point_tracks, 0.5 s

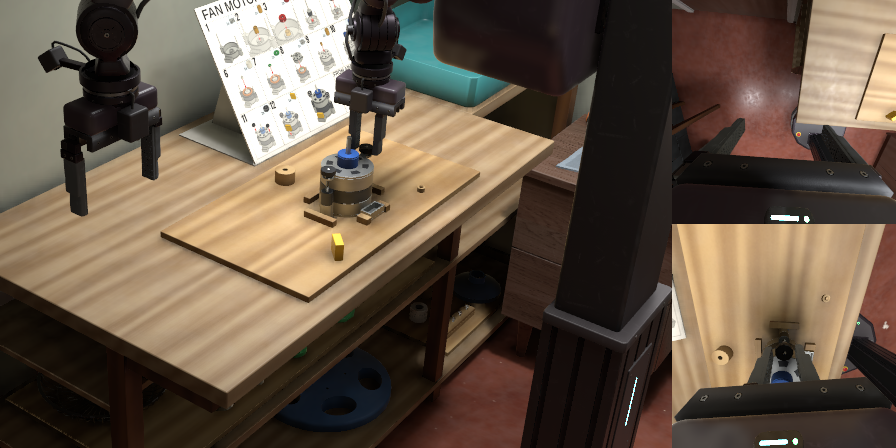R 52 -137 1926, -5 87 50, 89 26 -36, 31. L -268 -46 1362, -5 86 50, 57 -38 72, 110. Base. Camera 953, 6 -86 -50
0: (370.0, 78.6, 1.866)
1: (351.7, 140.0, 1.935)
2: (378.7, 147.0, 1.916)
10: (110.0, 94.2, 1.302)
11: (151.7, 166.6, 1.409)
12: (75.0, 205.1, 1.315)
base: (0.000, 0.000, 0.000)

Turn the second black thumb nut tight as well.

0: (370.0, 78.2, 1.867)
1: (360.0, 141.7, 1.930)
2: (370.6, 144.5, 1.922)
10: (110.0, 94.3, 1.301)
11: (151.6, 166.6, 1.409)
12: (74.9, 205.1, 1.315)
